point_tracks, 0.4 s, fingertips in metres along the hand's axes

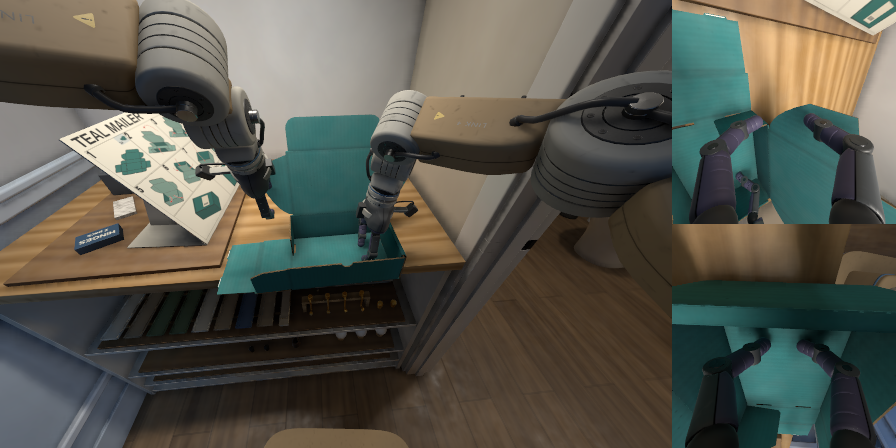R 66 61 537, -15 74 66, 11 67 -73, 30, tips 0 -24 146, 0 23 146. L -149 -59 497, -4 29 96, -18 -94 28, 48, tips 0 31 146, 0 -33 147. Base. Head 1 40. Camera 414, 0 -76 -65
0: (375.8, 209.4, 0.458)
1: (360.4, 240.8, 0.555)
2: (364.5, 256.5, 0.519)
3 thumb: (0.000, -0.024, 0.146)
4 index: (0.000, 0.023, 0.146)
10: (250.7, 167.9, 0.382)
11: (266.5, 182.6, 0.506)
12: (269.4, 210.5, 0.487)
13 thumb: (0.000, 0.031, 0.146)
14 index: (0.000, -0.033, 0.147)
base: (0.000, 0.000, 0.000)
head: (0.015, 0.702)

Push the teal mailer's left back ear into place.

0: (375.0, 214.6, 0.464)
1: (358.9, 240.7, 0.571)
2: (365.0, 264.8, 0.516)
4 index: (0.000, 0.048, 0.151)
10: (243.5, 177.5, 0.347)
11: (262.7, 196.3, 0.471)
12: (262.6, 227.6, 0.443)
13 thumb: (0.000, 0.035, 0.146)
head: (0.013, 0.703)
